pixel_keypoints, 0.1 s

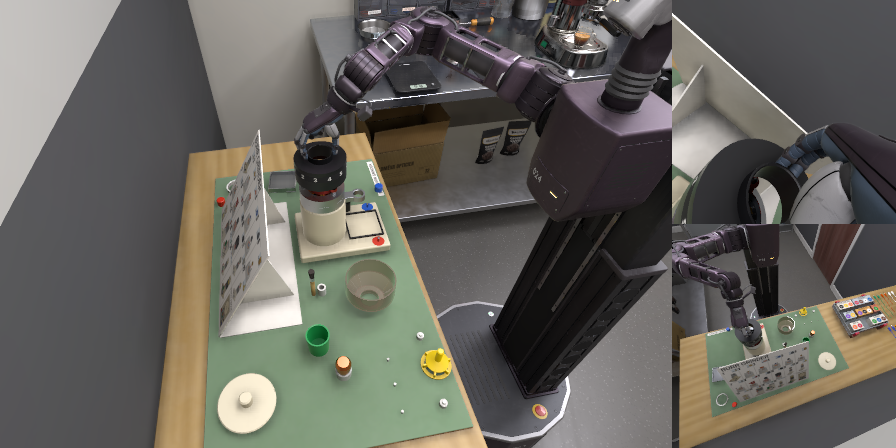R -37 -164 926, 2 68 73, -99 10 -6, 52, tips 13 6 105, 20 71 105, 5 72 105, -9 36 47, -18 35 43. Base. Camera 1665, -2 -69 -73

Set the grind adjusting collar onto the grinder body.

R480325505495393504471396505t502531494i498484498m500483496r500500500l500500500
